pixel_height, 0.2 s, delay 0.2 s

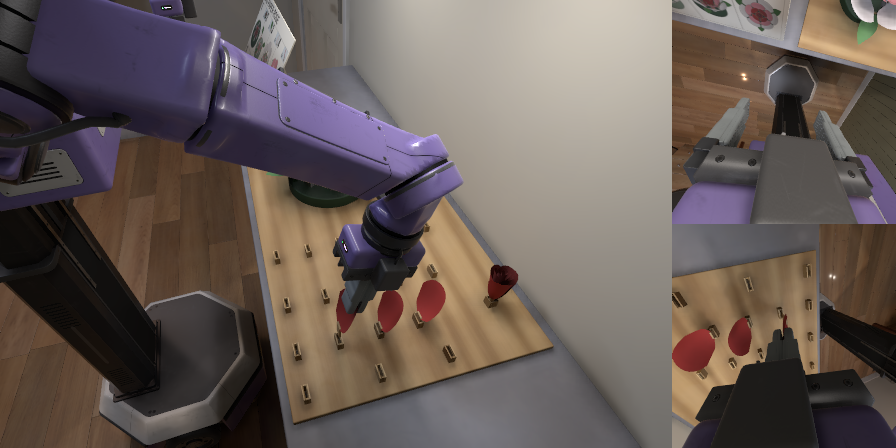R 20 441 292, -28 96 -8, -92 -30 -27, 3. L -307 299 765, 0 100 0, 30 0 -95, 94. Base. Camera 557, -1 71 71, 100 1 0

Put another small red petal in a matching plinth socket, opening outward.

R339231159500441500501 L183060257500500500500
